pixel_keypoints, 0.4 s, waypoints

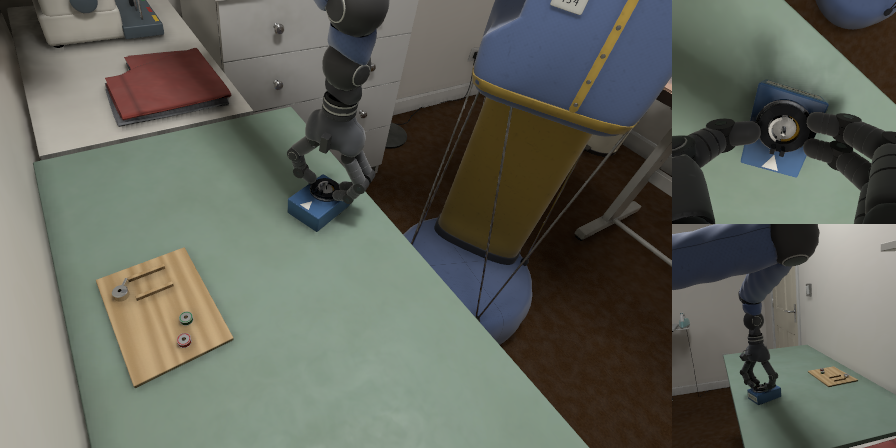R -20 -73 875, -14 67 73, 89 40 -20, 45, tips 0 -36 159, 15 32 160, -15 32 160. Camera 1433, 10 -69 -72

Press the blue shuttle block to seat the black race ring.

R498371499474433500506454498t500497504i500505504m500505504
